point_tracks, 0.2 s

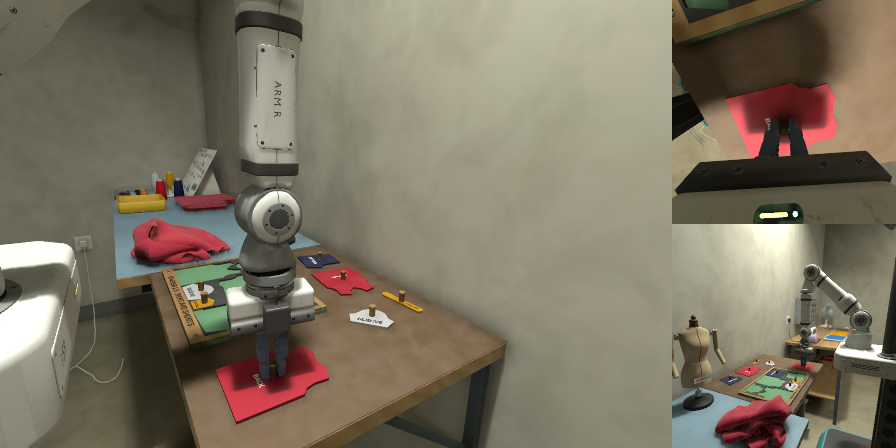R -90 203 483, -2 97 24, 92 -8 39, 12. Base. Camera 336, 2 -97 -24
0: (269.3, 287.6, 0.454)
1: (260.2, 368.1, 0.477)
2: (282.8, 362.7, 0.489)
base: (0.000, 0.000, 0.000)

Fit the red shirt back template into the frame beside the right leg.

0: (268.9, 280.2, 0.456)
1: (264.1, 359.5, 0.482)
2: (278.3, 356.6, 0.489)
